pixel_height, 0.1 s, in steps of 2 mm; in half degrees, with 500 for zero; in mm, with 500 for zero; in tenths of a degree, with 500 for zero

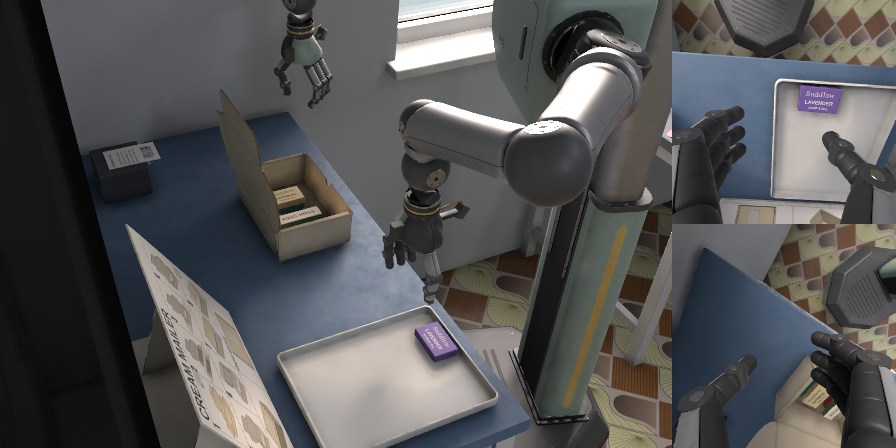R -67 852 1552, 1 100 0, 88 -1 -47, 59, tips 0 -39 145, 23 37 146, 0 37 146, -23 38 146. L 151 893 977, 1 100 1, 41 1 -91, 85, tips 0 52 145, 23 -51 147, 0 -51 147, -23 -50 147. Base. Camera 1820, 1 62 78, 100 -1 0

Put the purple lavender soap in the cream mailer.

R301092484500500500501t500500500i500500500m500500500r500500500 L432293460500501500501t500501500i500500500m500499500r500500500 B500500500
